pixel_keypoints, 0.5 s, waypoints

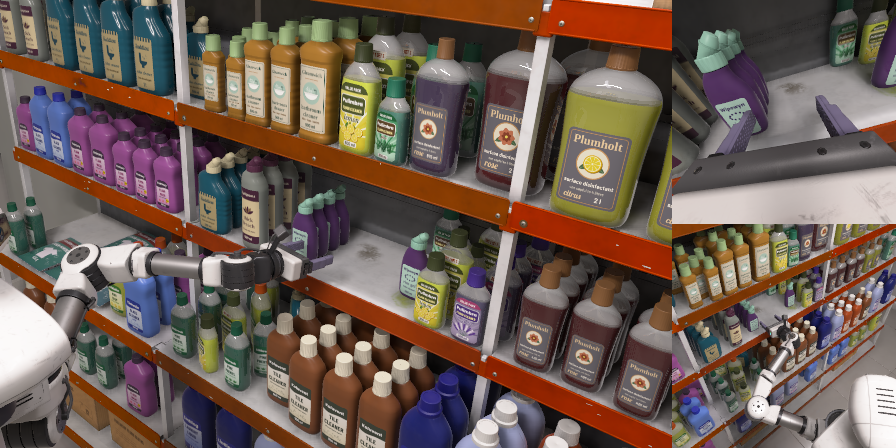R -52 66 1477, 67 -15 73, 73 34 -60, 85. Base. Camera 1829, 4 -90 -43

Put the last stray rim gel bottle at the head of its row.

R513584456546562446571595434
